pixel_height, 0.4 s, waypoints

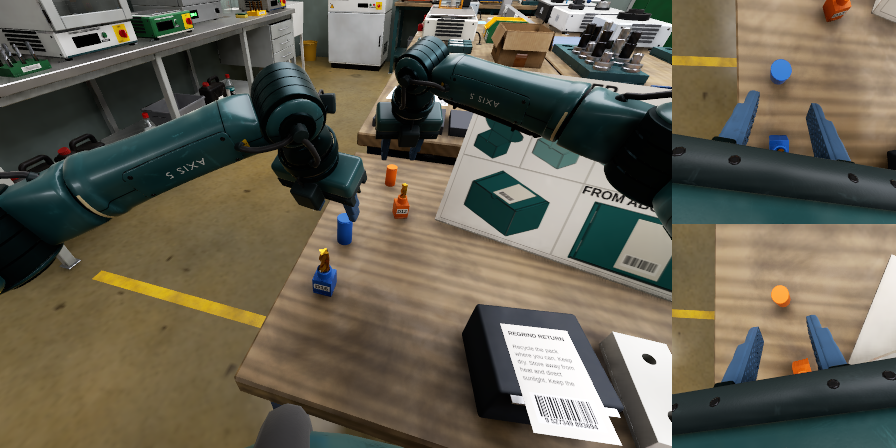R 131 297 576, 3 89 45, 100 -1 -3, 47. L -1 289 380, 22 89 40, 88 -1 -47, 52. Base. Camera 406, 0 65 76, 100 0 0

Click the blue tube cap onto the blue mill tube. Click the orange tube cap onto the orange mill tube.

R393153090501507500503 L340202098500503500503 B500500500
